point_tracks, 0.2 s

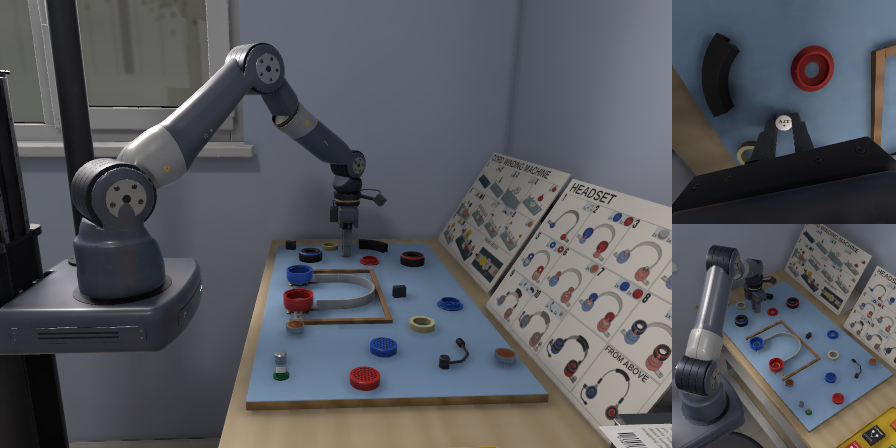R 27 67 1248, -1 97 25, 6 25 -97, 23. Base. Camera 409, 1 -97 -25
0: (346.3, 203.5, 1.218)
1: (344.8, 246.4, 1.269)
2: (346.1, 251.4, 1.227)
base: (0.000, 0.000, 0.000)

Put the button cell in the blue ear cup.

0: (346.1, 201.8, 1.217)
1: (344.9, 245.3, 1.263)
2: (345.8, 249.1, 1.231)
base: (0.000, 0.000, 0.001)
